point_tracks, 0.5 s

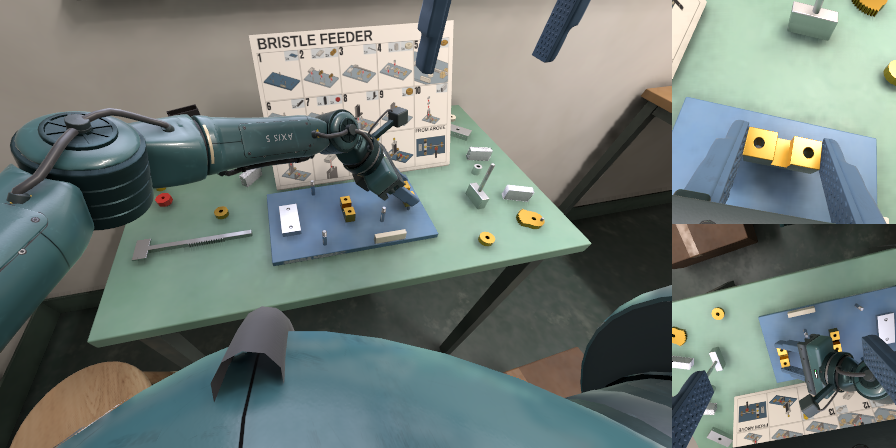R 139 -157 263, 0 64 77, -98 16 -13, 110. L 140 -69 584, 69 34 64, 21 75 -63, 52. Base. Head -12 50. Camera 1258, 0 -64 -77
0: (571.6, -176.1, 0.171)
1: (552.4, 43.4, 0.272)
2: (421.3, 55.0, 0.254)
10: (368.1, 159.5, 0.507)
11: (412.0, 200.8, 0.561)
12: (398.9, 176.7, 0.606)
base: (0.000, 0.000, 0.000)
head: (-0.210, 0.871)

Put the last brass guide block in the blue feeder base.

0: (571.3, -176.5, 0.171)
1: (552.2, 43.2, 0.272)
2: (421.1, 54.7, 0.254)
10: (369.0, 164.0, 0.516)
11: (411.2, 202.4, 0.573)
12: (400.0, 181.7, 0.612)
